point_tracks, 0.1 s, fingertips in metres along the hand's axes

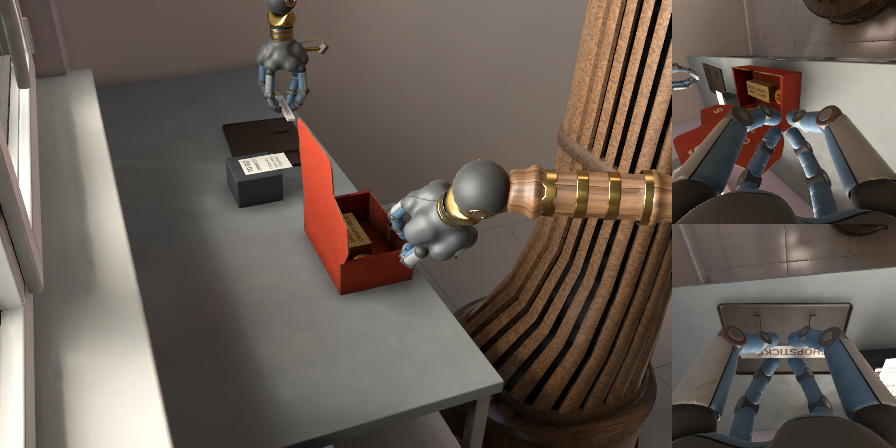R -138 -320 1856, -1 83 55, -49 48 -73, 29, tips 0 -24 178, 23 -2 178, -2 24 178, -25 2 177. L 141 26 1238, -22 27 94, 84 54 5, 18, tips 0 19 179, 19 0 179, 0 -19 179, -19 0 179. Base. Camera 1675, 0 -83 -56
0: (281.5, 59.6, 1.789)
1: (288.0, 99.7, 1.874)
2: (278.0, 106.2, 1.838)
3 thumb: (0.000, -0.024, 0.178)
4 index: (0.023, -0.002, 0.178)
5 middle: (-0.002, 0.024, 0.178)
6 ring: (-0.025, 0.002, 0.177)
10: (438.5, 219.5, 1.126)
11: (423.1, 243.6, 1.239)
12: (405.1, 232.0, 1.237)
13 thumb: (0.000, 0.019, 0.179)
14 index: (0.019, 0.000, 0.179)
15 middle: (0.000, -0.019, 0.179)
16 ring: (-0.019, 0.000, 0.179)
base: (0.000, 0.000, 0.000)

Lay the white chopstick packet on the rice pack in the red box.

0: (282.4, 60.4, 1.784)
1: (287.3, 101.6, 1.863)
2: (280.6, 106.1, 1.839)
3 thumb: (0.000, -0.018, 0.175)
4 index: (0.014, 0.006, 0.173)
5 middle: (0.005, 0.015, 0.174)
6 ring: (-0.017, -0.005, 0.173)
10: (438.6, 219.5, 1.126)
11: (423.2, 243.5, 1.239)
12: (405.2, 231.9, 1.237)
